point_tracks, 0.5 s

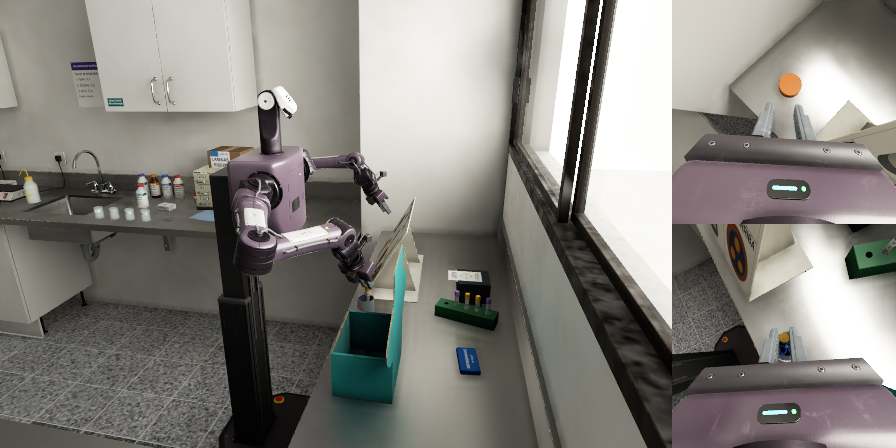R 101 195 1531, 36 61 70, 80 18 -57, 14. L 226 -63 2131, 53 67 52, 45 29 -84, 28. Base. Camera 837, -3 -94 -34
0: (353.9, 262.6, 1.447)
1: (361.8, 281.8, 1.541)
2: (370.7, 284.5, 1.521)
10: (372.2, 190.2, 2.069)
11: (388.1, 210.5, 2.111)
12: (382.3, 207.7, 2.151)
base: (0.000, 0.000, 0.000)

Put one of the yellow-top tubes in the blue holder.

0: (354.1, 267.9, 1.453)
1: (360.1, 286.1, 1.551)
2: (372.8, 290.1, 1.523)
10: (372.2, 190.2, 2.069)
11: (388.1, 210.5, 2.111)
12: (382.3, 207.7, 2.152)
